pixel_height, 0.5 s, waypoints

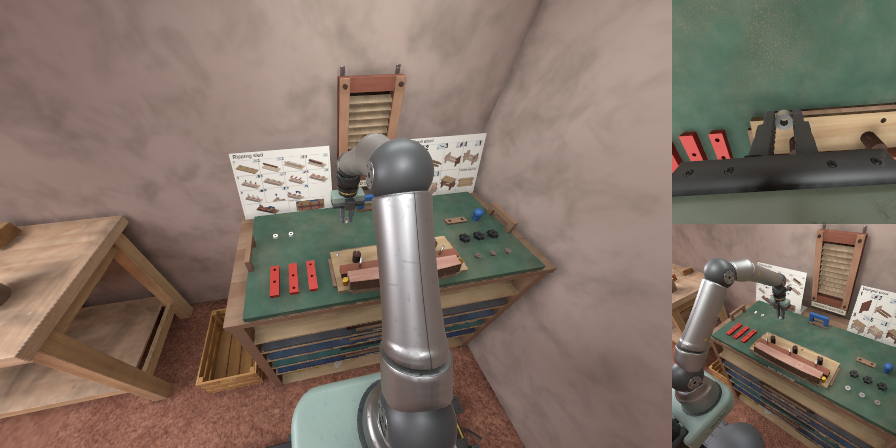R 39 564 622, -1 100 0, 98 1 19, 19. Base. Camera 718, 0 69 72, 100 0 0

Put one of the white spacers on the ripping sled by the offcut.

R400229155500501499481 B500500500
